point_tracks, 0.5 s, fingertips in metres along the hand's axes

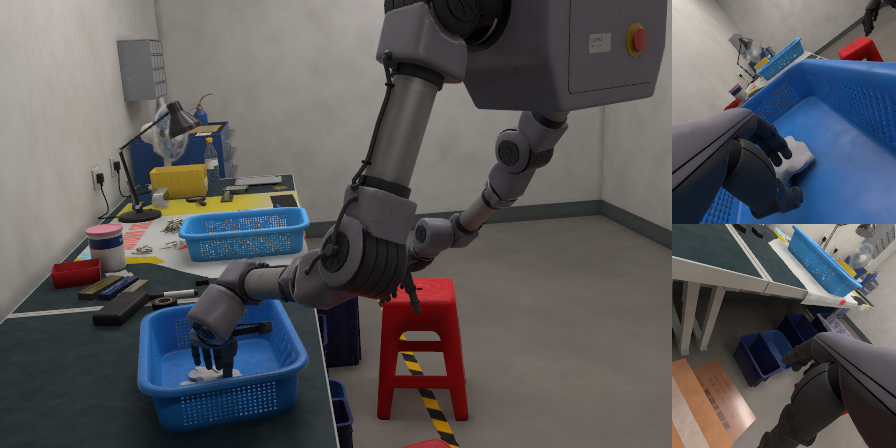R 163 199 1750, 6 97 24, -61 -16 78, 96, tips 15 -12 123, 26 105 124, 5 106 125, -16 106 122, -40 102 103. L -205 272 1295, 0 89 45, 26 43 -86, 35, tips 15 -22 125, 23 -71 125, 5 -71 125, -13 -72 122, -33 -72 109. Base. Camera 611, -6 -97 -24
0: (398.2, 256.5, 1.721)
1: (416.1, 308.2, 1.705)
2: (384.7, 296.7, 1.796)
3 thumb: (0.015, -0.012, 0.123)
4 index: (0.026, 0.105, 0.124)
5 middle: (0.005, 0.106, 0.125)
6 ring: (-0.016, 0.106, 0.122)
7 little: (-0.040, 0.102, 0.103)
10: (219.8, 315.8, 1.241)
11: (226.6, 379.0, 1.271)
12: (222.9, 360.9, 1.318)
13 thumb: (0.015, -0.022, 0.125)
14 index: (0.023, -0.071, 0.125)
15 middle: (0.005, -0.071, 0.125)
16 ring: (-0.013, -0.072, 0.122)
17 little: (-0.033, -0.072, 0.109)
base: (0.000, 0.000, 0.000)

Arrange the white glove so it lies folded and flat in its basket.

0: (398.2, 256.6, 1.721)
1: (416.2, 308.2, 1.705)
2: (384.7, 296.8, 1.795)
10: (199.6, 279.5, 1.263)
11: (207.7, 346.3, 1.270)
12: (205.3, 334.3, 1.321)
13 thumb: (0.015, -0.022, 0.124)
15 middle: (0.005, -0.072, 0.125)
